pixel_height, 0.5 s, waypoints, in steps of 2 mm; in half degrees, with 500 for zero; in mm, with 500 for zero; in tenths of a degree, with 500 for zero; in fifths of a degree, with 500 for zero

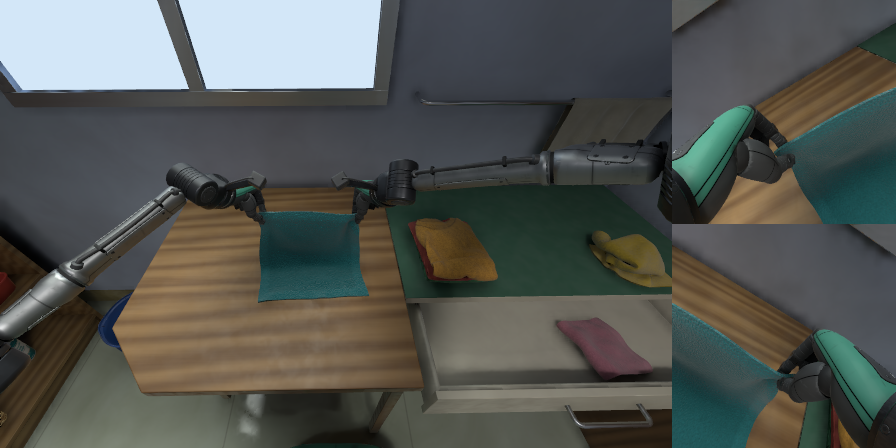R 49 452 483, -21 98 4, -7 -5 100, 0, tips 9 41 124, 17 51 126, 6 45 63, -10 43 56, -22 42 51. L -181 451 480, 21 98 4, -3 5 -100, 0, tips 16 -39 123, 17 -52 124, 6 -45 63, -10 -43 56, -22 -42 51. Base. Head 0 41. Camera 1375, 0 70 71, 100 0 0

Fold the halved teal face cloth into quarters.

R354218455500500500500t510537480i508463478m500500500r500500500l500500500 L262219456500500500500t504467483i506530482m500500500r500500500l501500501 B500499500 E496502
